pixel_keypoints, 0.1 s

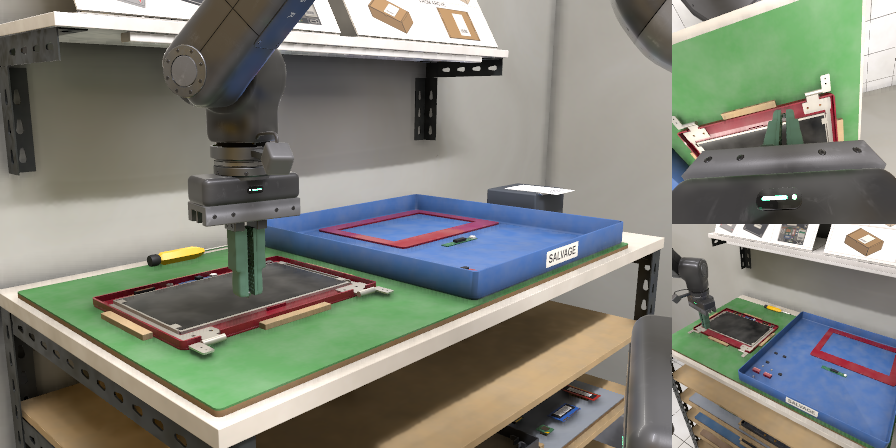R -97 65 706, 0 98 19, -82 11 -56, 6. Base. Camera 1064, 0 -98 -20

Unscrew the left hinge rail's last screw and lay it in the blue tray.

R452409533462564528446567538 B500500500
